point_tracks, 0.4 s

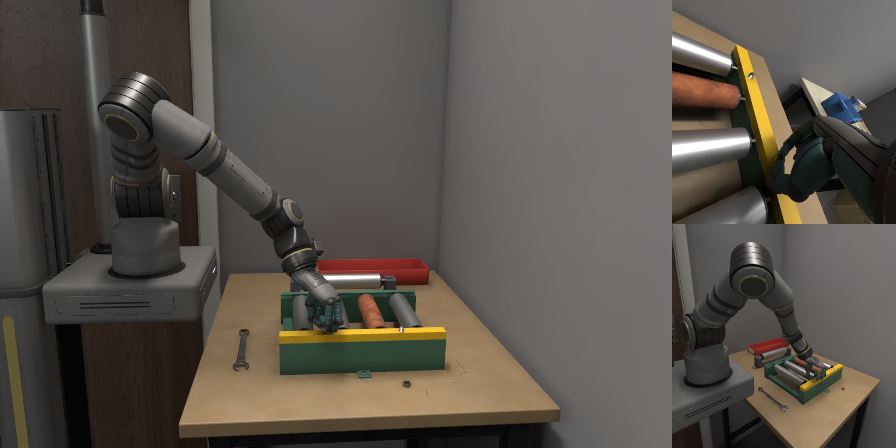R -21 192 963, -1 98 21, 66 16 -73, 3, tips 15 26 90, 16 47 92, 5 37 55. Base. Camera 465, 1 -98 -21
0: (323.5, 265.8, 0.938)
1: (318.9, 328.7, 0.971)
2: (327.3, 332.8, 0.954)
3: (0.015, 0.026, 0.090)
4: (0.016, 0.047, 0.092)
5: (0.005, 0.037, 0.055)
base: (0.000, 0.000, 0.000)

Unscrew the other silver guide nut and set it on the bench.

0: (324.2, 266.6, 0.940)
1: (318.1, 331.6, 0.964)
2: (329.2, 331.2, 0.966)
3: (0.016, 0.040, 0.083)
4: (0.019, 0.033, 0.082)
5: (0.005, 0.037, 0.053)
